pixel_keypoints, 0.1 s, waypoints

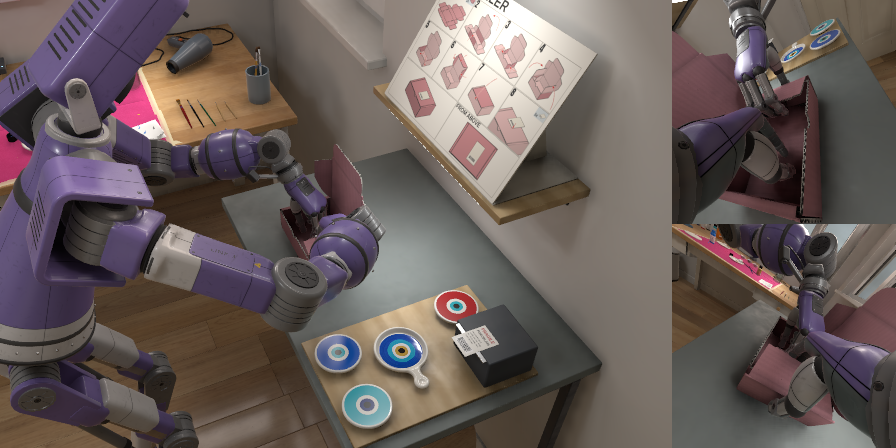R -17 66 1510, -10 67 74, -36 -72 60, 46, tips 15 16 125, 21 79 125, 4 74 124, -12 79 121. L -67 16 1597, 1 75 66, -80 -39 45, 5, tips 15 -32 125, 15 -62 126, 7 -43 75, -10 -40 66. Base. Camera 1891, 0 -75 -66

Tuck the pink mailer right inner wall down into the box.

R499489492498555498487516497t500495499i500510500m500510500r500510500 L469456505465509506475518504t499505501i499496501m500500499r500500500 B500500500
